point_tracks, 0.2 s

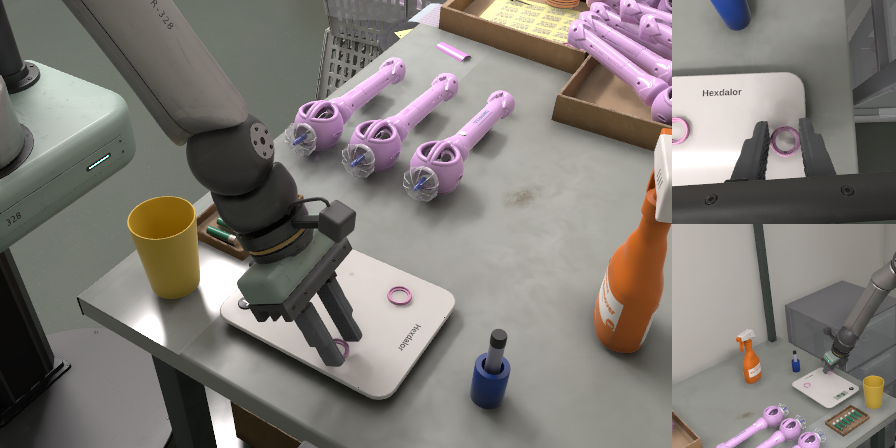R 4 118 726, 44 82 38, -51 57 -65, 26. Camera 611, -1 -75 -66
0: (283.5, 244.5, 0.681)
1: (350.2, 325.9, 0.741)
2: (327.2, 356.8, 0.711)

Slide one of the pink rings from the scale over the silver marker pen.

0: (291.2, 233.1, 0.669)
1: (357.4, 318.1, 0.728)
2: (336.1, 346.6, 0.700)
